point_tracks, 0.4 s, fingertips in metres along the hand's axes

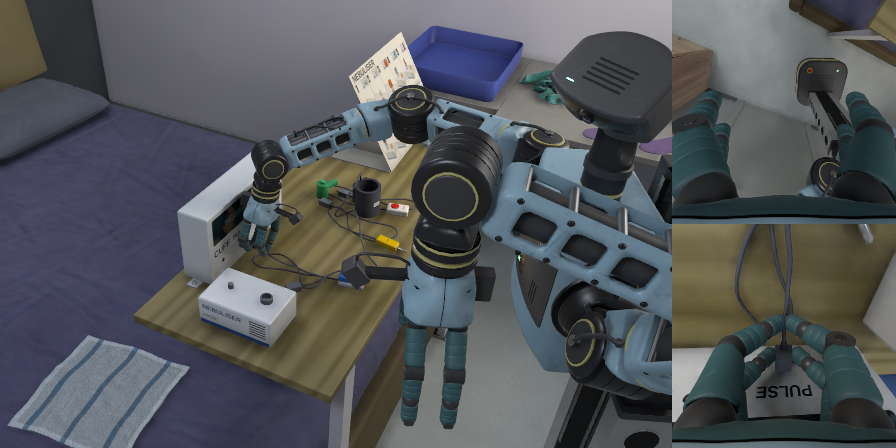R -173 49 1436, -17 80 57, -41 47 -78, 0, tips 19 -5 131, 19 8 132, -19 14 131, -19 -15 131. L 92 140 662, -4 81 58, 6 -58 81, 112, tips 19 66 131, 19 -66 131, -19 -66 131, -19 66 131. Base. Camera 932, 4 -81 -58
0: (263.3, 200.6, 1.367)
1: (259.6, 242.7, 1.443)
2: (255.1, 247.1, 1.428)
3 thumb: (0.019, -0.005, 0.131)
4 index: (0.019, 0.008, 0.132)
5 middle: (-0.019, 0.014, 0.131)
6 ring: (-0.019, -0.015, 0.131)
10: (440.4, 269.3, 0.592)
11: (421.3, 314.6, 0.715)
12: (428.1, 411.9, 0.609)
13 thumb: (0.019, 0.066, 0.131)
14 index: (0.019, -0.066, 0.131)
15 middle: (-0.019, -0.066, 0.131)
16 ring: (-0.019, 0.066, 0.131)
base: (0.000, 0.000, 0.000)

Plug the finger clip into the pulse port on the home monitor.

0: (263.4, 200.8, 1.367)
1: (262.5, 239.7, 1.454)
2: (251.5, 250.5, 1.416)
3 thumb: (0.019, -0.027, 0.132)
4 index: (0.019, 0.029, 0.131)
5 middle: (-0.019, 0.029, 0.131)
6 ring: (-0.019, -0.029, 0.131)
10: (435.9, 268.8, 0.593)
11: (417.7, 314.2, 0.717)
12: (423.9, 411.1, 0.610)
